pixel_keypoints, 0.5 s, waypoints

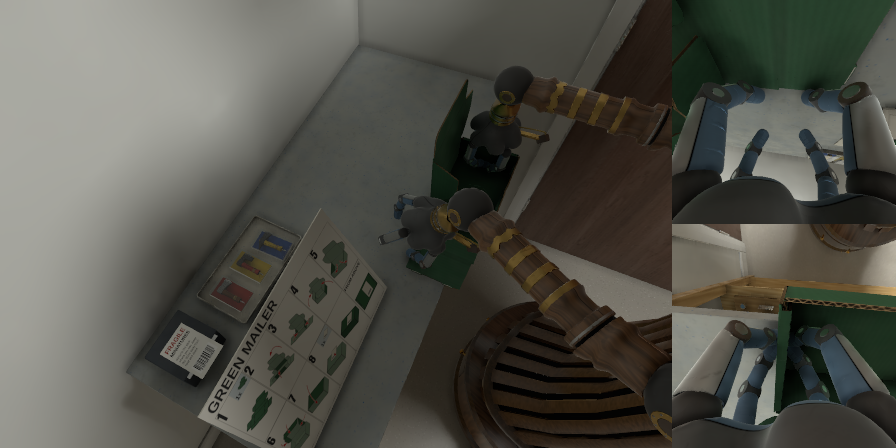R 410 -175 1175, 9 44 89, -93 36 -9, 9, tips 0 -16 174, 13 3 173, 3 12 172, -12 -6 172. L 172 25 1057, -27 18 95, 29 95 -10, 76, tips 0 46 178, 50 0 179, 0 -49 179, -49 0 179. Base. Camera 972, -7 -50 -86

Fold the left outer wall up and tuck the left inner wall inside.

R657367507650405506644410507t500517489i476497483m498477484r523506484 L627525438601567442588503441t500504502i500500500m500500500r500500500 B500500500
